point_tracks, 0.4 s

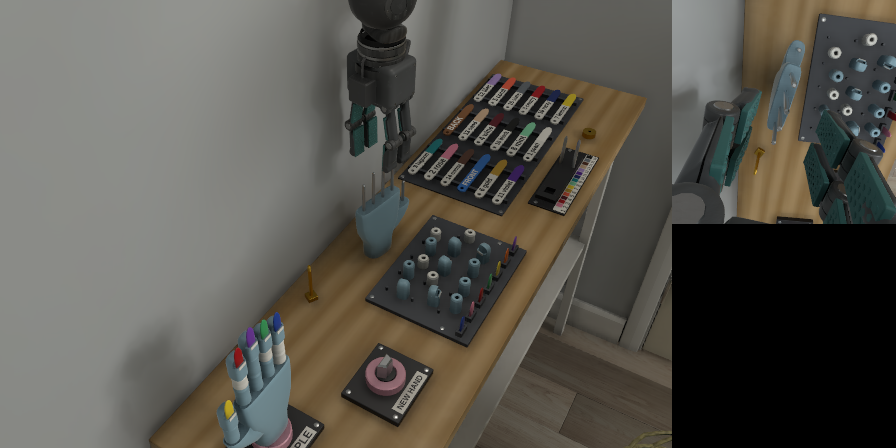R 63 -112 1006, 3 75 67, 73 44 -52, 48. Camera 791, -3 -74 -67
0: (380.1, 72.0, 0.926)
1: (361.0, 136.9, 1.024)
2: (397.2, 154.9, 0.988)

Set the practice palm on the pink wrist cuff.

0: (379.3, 109.5, 0.965)
1: (362.1, 169.1, 1.062)
2: (394.8, 186.6, 1.028)
